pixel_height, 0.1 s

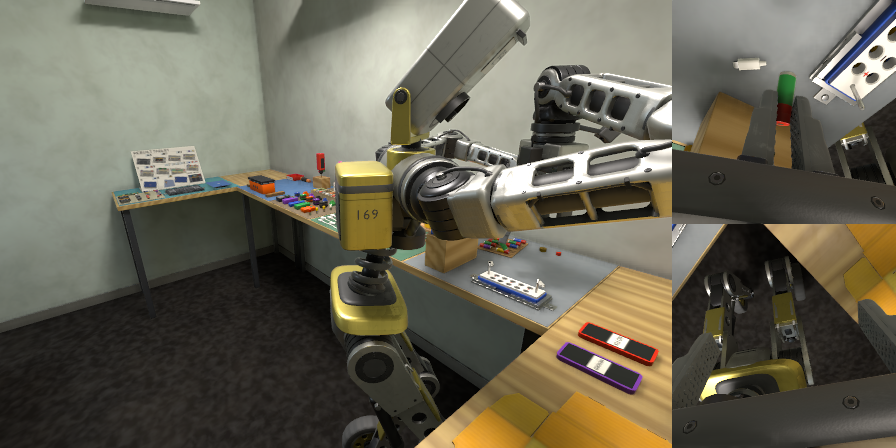R 368 188 580, 0 100 0, 6 0 -100, 110. L 492 389 922, -21 98 4, -53 -7 -84, 12. Base. Camera 498, -1 33 94, 100 4 0

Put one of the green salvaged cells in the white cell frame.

R539208310 L502240110510496515488 B500500500
